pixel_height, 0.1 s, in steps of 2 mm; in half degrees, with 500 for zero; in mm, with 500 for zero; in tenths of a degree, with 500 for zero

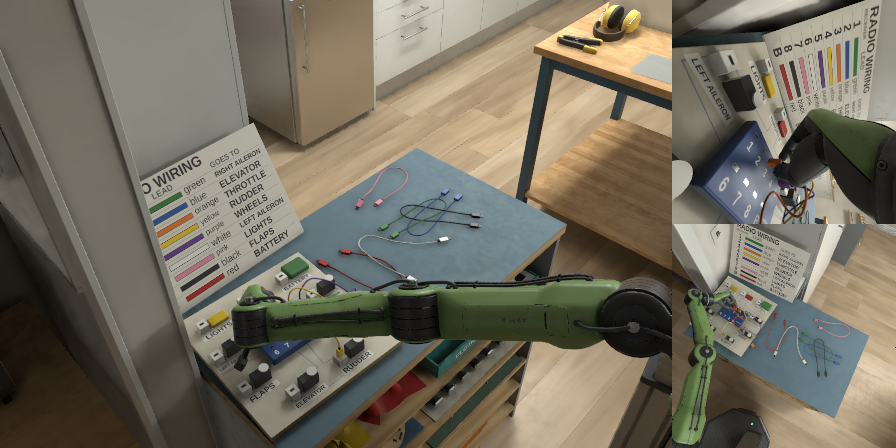R -167 999 864, 49 75 45, -68 0 74, 0, tips 15 37 124, 16 59 126, 6 45 63, -10 43 56. Base. Camera 1941, -3 66 75, 100 4 0

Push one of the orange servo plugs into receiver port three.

R272308482499499501499t500500500i500500500m500500500r500500500 B500500500
